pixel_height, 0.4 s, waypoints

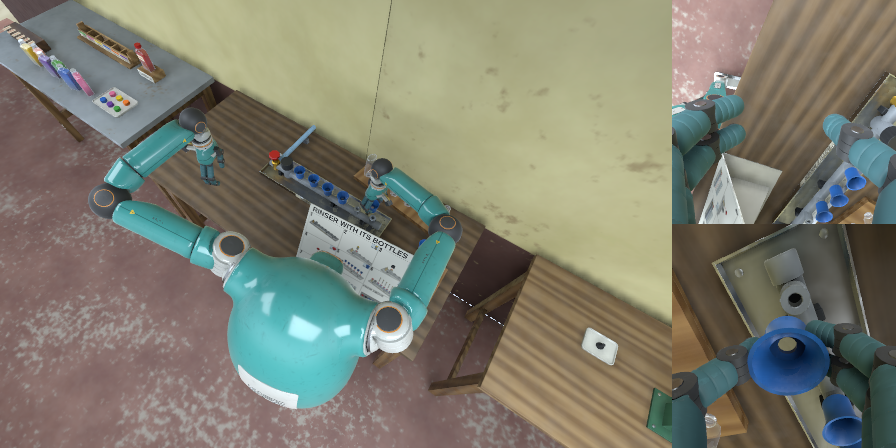R 176 1099 690, 0 100 0, -81 0 -58, 27, tips 0 -22 145, 12 23 146, -12 23 146. L -381 905 692, 0 100 0, 18 0 98, 56, tips 0 37 145, 12 -36 147, -12 -36 147. Base. Camera 1219, 2 88 48, 100 -3 0

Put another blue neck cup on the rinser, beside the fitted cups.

R355198124500481500486t500510497i500493498m500492498 L217172315500500500501t500500500i500500500m500500500 B500500501
